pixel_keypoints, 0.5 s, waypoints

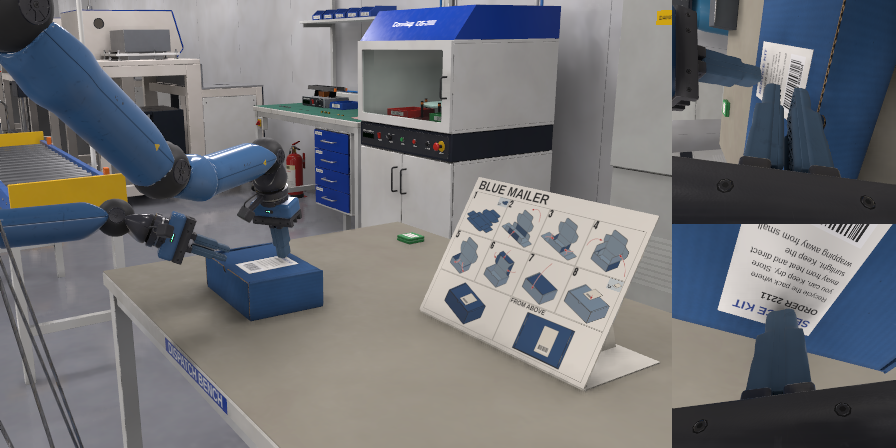R -115 57 1586, 13 88 46, -90 -9 43, 0. L -237 59 1513, 90 32 29, -34 94 3, 9. Base. Camera 1342, -1 -97 -24

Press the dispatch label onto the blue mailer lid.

R433467496447541496437540497 L330513500383552500389529500 B500500500
